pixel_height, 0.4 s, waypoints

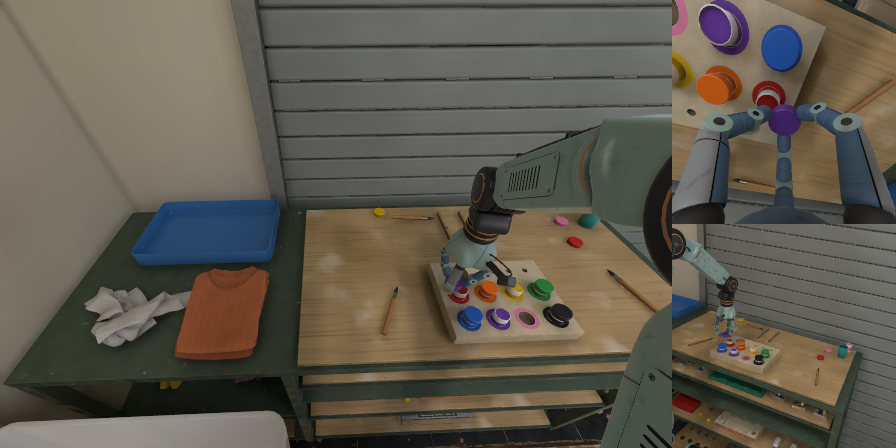R 270 522 366, -1 100 0, -98 -1 17, 32, tips 0 -24 146, 22 12 146, -20 12 146. Base. Camera 622, 0 69 73, 100 0 0

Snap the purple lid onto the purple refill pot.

R498300100500493499485t500508497i490494496m508495497 B500500500
